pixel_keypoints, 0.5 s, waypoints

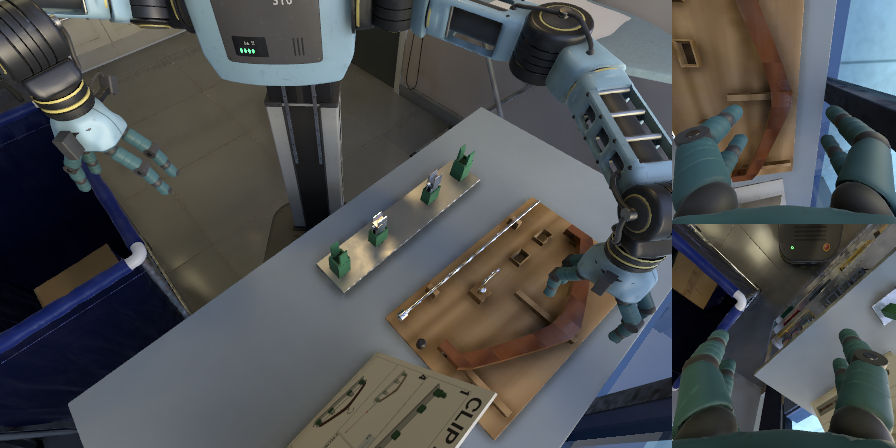R -331 -74 560, 4 56 83, 100 4 -8, 112, tips 19 -66 131, 19 66 131, -19 66 131, -19 -66 131. L 403 129 564, 13 65 74, 61 54 -58, 87, tips 19 52 131, 19 -51 131, -19 -51 131, -19 52 131. Base. Camera 682, -4 -56 -83

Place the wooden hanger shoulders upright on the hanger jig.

R244337500 L768586592773678575708611575t500499500i500500500m500500500r500500500 B500500500
